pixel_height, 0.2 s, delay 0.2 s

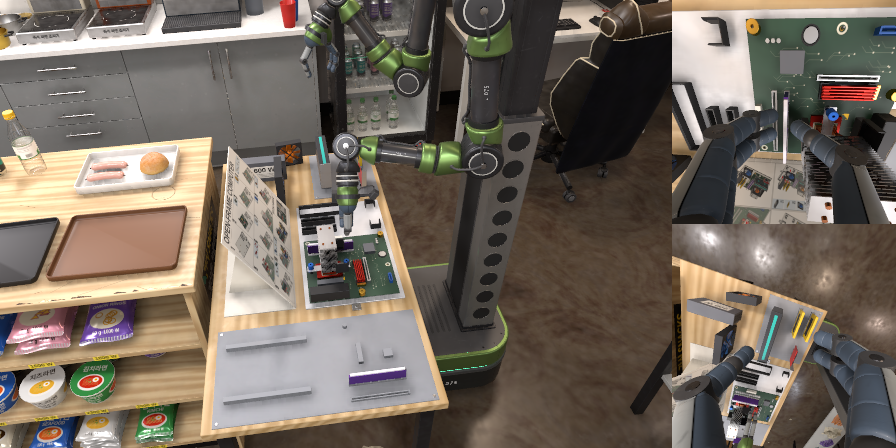R -81 723 1608, 0 100 0, 86 0 51, 65, tips 0 -42 145, 12 40 146, -12 40 146. L -9 960 1095, -4 100 6, 3 7 -100, 14, tips 0 16 145, 12 -15 147, -12 -15 146. Base. Camera 1068, -3 65 76, 100 4 0

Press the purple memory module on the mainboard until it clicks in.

R319069345500500500501t500500500i500500500m500500500 L342214149488550508501t500499500i500501500m500501500 B500500500
